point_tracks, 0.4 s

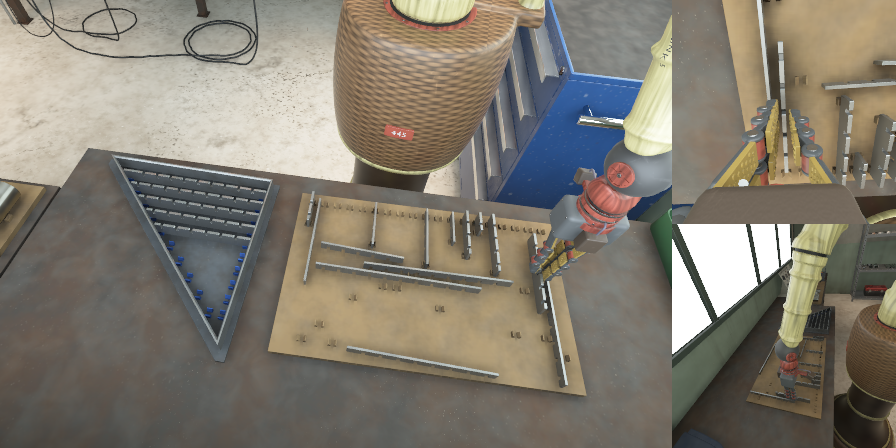R 390 78 764, -4 56 83, -99 -15 5, 12. Camera 714, 4 -56 -83
0: (576.2, 229.6, 0.665)
1: (550.7, 265.5, 0.763)
2: (533.5, 262.9, 0.765)

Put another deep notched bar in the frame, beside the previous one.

0: (576.1, 229.3, 0.665)
1: (547.8, 265.0, 0.764)
2: (537.1, 263.4, 0.765)
